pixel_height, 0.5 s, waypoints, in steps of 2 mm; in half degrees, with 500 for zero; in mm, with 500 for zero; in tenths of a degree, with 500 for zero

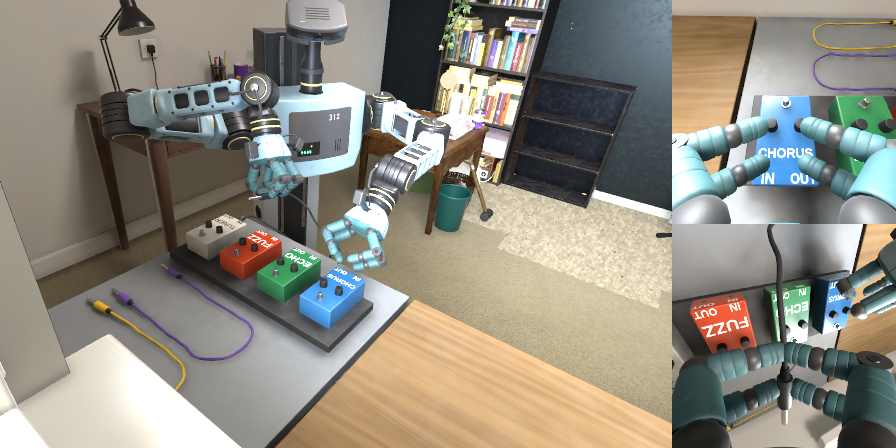R -95 407 775, 19 90 -40, 70 -41 -58, 0, tips 19 -5 108, 19 5 107, -19 12 108, -19 -11 108. L 39 475 657, -47 60 -65, -81 0 59, 23, tips 19 20 109, 19 -20 109, -19 -20 109, -19 20 109. Base. Camera 1324, 3 50 86, 100 -6 0

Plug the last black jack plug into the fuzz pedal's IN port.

R303218411538488513500t500513489i500482482m500480481r500519482 L340265424500500500499t500500500i500500500m500500500r500500501
